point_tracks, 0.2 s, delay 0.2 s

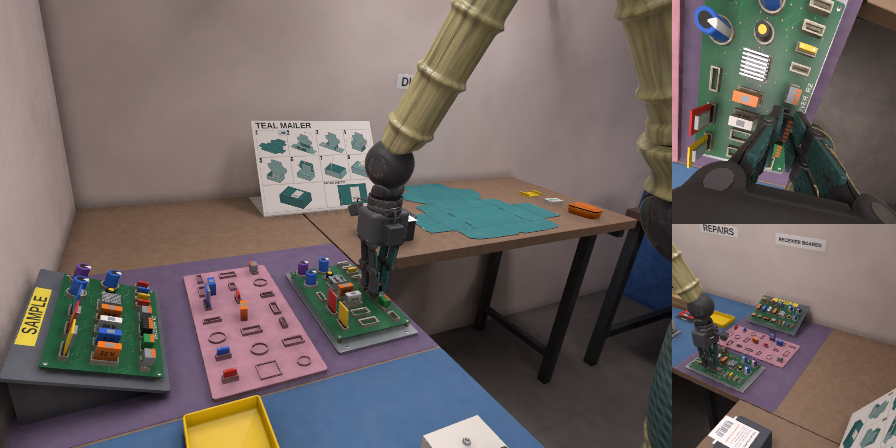R 78 109 814, -7 93 37, 90 -10 42, 14. Base. Camera 448, 6 -93 -37
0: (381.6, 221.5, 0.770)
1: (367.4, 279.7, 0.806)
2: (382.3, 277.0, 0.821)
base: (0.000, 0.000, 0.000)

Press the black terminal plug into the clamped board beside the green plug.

0: (380.4, 226.3, 0.773)
1: (369.4, 283.4, 0.813)
2: (378.2, 281.8, 0.821)
